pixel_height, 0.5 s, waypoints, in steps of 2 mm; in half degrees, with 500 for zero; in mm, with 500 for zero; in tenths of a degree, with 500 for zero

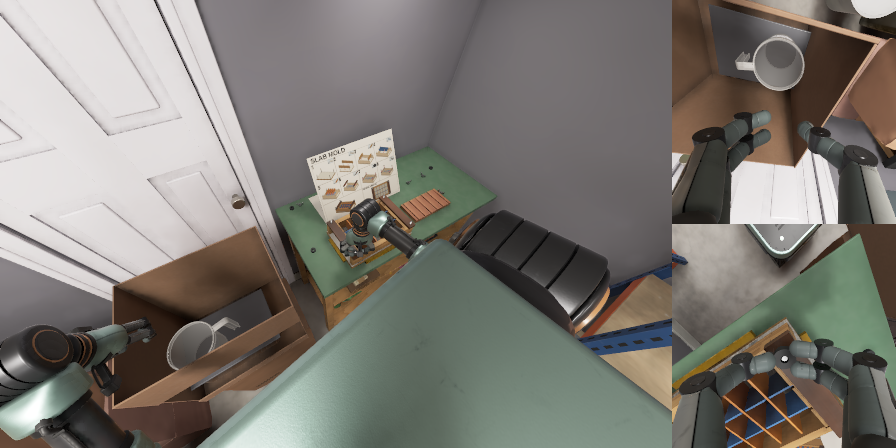R 74 744 416, -6 100 -1, -100 -6 -1, 13, tips 0 -16 129, 12 13 131, -12 13 131. L -443 544 86, -22 94 26, -76 0 -65, 28, tips 0 23 145, 12 -22 146, -12 -22 146. Base. Camera 1686, 0 80 60, 100 0 0

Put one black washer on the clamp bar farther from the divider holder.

R354254465500500500487t500503499i500495497m500495497 L131340571500500499499t500500500i500500500m500500500 B500501500
